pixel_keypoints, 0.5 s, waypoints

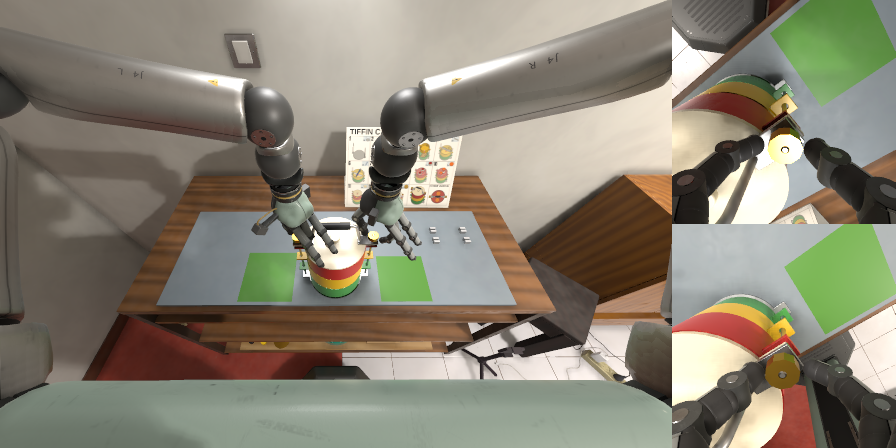R 95 26 569, -1 62 78, 88 38 -29, 30, tips 0 -25 145, 23 101 130, 0 23 147, -23 102 130. L -96 28 567, 0 61 79, -76 -52 40, 30, tips 0 25 145, 23 -102 130, 0 -23 147, -23 -102 130. Base. Head 0 52. Camera 698, 0 -61 -79

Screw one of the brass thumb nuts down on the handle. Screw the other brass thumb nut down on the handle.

R544464501532510496542518505t500503500i500500500m500491499r500501499 L453467500457511493464522507t500496500i500499499m500507500r500500500 B500500500 E501500
